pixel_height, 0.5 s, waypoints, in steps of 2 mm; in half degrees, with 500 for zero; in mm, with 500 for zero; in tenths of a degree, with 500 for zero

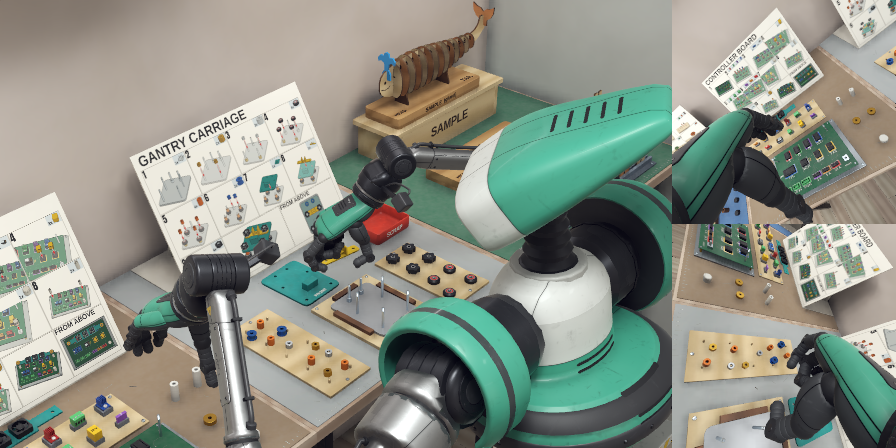R -6 1085 1573, 2 100 -1, -97 2 -24, 29, tips 17 16 108, 16 75 108, 6 44 74, -10 40 66, -21 39 59. L -216 949 1169, 0 100 0, 73 0 -68, 96, tips 15 12 123, 21 -106 124, 4 -106 125, -13 -107 122, -28 -104 102. Base. Camera 2065, -1 53 85, 100 1 0

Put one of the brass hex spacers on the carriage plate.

R320294474500497501487t500508498i501491500m501500500r500501499l500500500 L181359558 B500500500
